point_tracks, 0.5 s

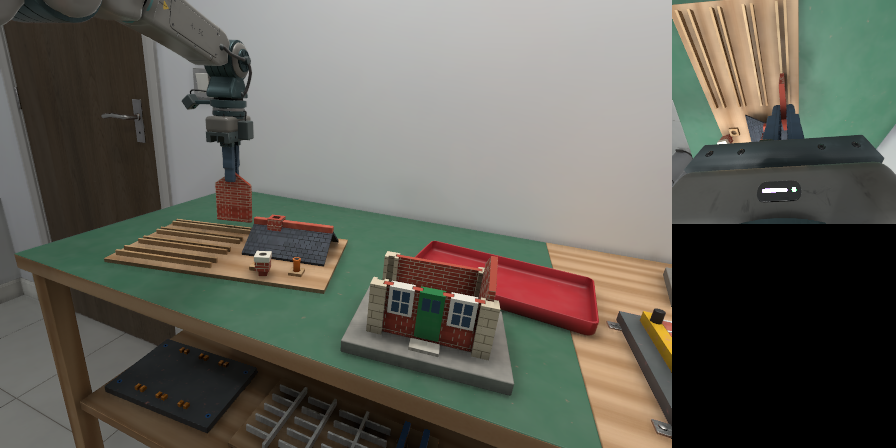R -220 -103 773, -5 94 33, 17 -32 93, 7. Camera 305, 5 -94 -33
0: (228.3, 115.3, 0.734)
1: (228.2, 175.6, 0.760)
2: (233.9, 173.1, 0.786)

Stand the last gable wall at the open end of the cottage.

0: (247.9, 84.1, 0.658)
1: (248.7, 152.3, 0.685)
2: (251.3, 150.2, 0.711)
